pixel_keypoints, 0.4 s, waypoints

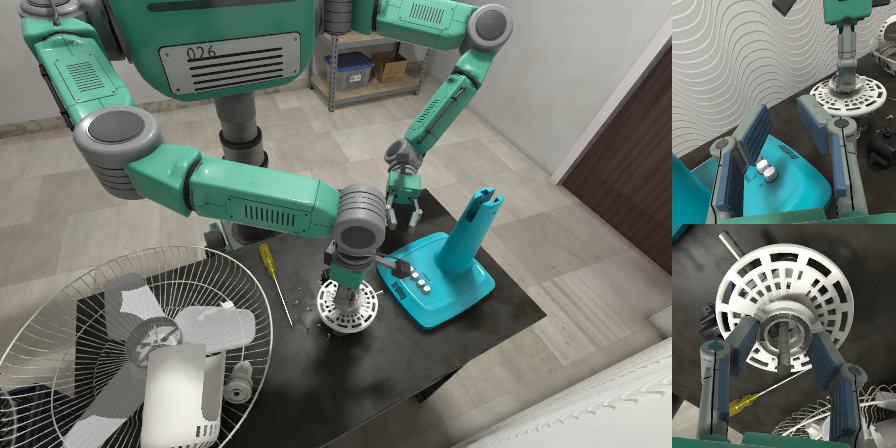R 22 133 612, -5 65 75, -42 67 -61, 42. L 139 1 672, -14 77 -62, -99 -15 4, 25. Base. Camera 649, 6 -66 -75

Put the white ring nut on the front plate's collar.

R517549502516587497505620507 L565441500554498500575502500 B500500500
